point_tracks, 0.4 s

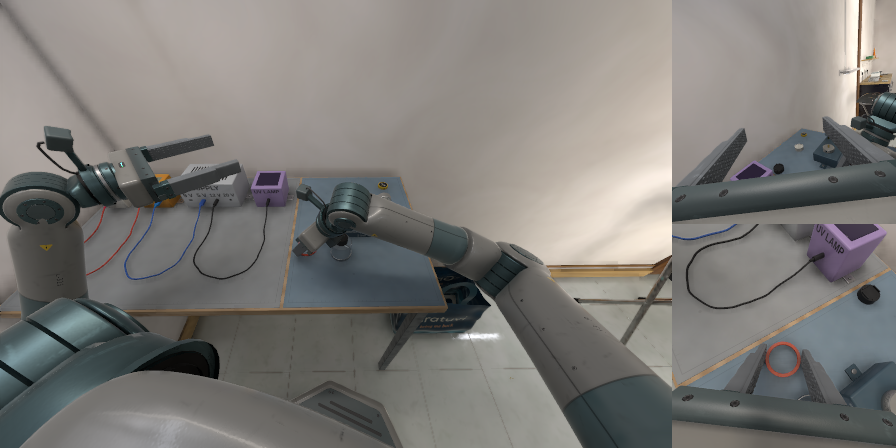R -84 55 625, -42 33 85, 63 -57 53, 58. L -243 -146 464, 75 -43 51, 66 55 -51, 128. Camera 527, 0 -68 -73
0: (320.6, 229.4, 0.524)
1: (295.0, 251.6, 0.605)
2: (314.4, 234.5, 0.646)
10: (150.4, 170.7, 0.404)
11: (233.2, 167.4, 0.426)
12: (204.6, 139.6, 0.502)

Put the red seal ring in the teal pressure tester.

0: (342.7, 196.3, 0.493)
1: (314.7, 221.2, 0.582)
2: (333.9, 208.3, 0.615)
10: (150.4, 170.7, 0.404)
11: (233.1, 167.4, 0.427)
12: (204.5, 139.5, 0.502)
